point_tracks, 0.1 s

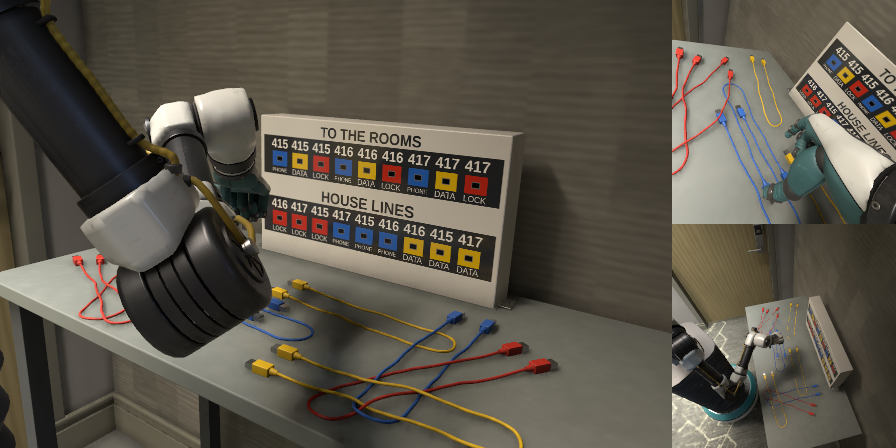R -168 22 857, -11 95 28, 8 -27 96, 56, tips 15 -2 124, 15 95 125, 6 44 74, -10 40 66, -22 39 60. Base. Camera 1219, 3 -97 -26
0: (232.2, 161.5, 0.824)
1: (221.0, 244.4, 0.821)
2: (233.9, 230.2, 0.893)
3: (0.015, -0.002, 0.124)
4: (0.015, 0.095, 0.125)
5: (0.006, 0.044, 0.074)
6: (-0.010, 0.040, 0.066)
7: (-0.022, 0.039, 0.060)
base: (0.000, 0.000, 0.000)

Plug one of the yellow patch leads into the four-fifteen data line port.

0: (264.4, 174.9, 0.849)
1: (242.9, 250.2, 0.862)
2: (257.2, 239.0, 0.916)
3: (0.015, 0.012, 0.124)
4: (0.015, 0.081, 0.125)
5: (0.006, 0.043, 0.075)
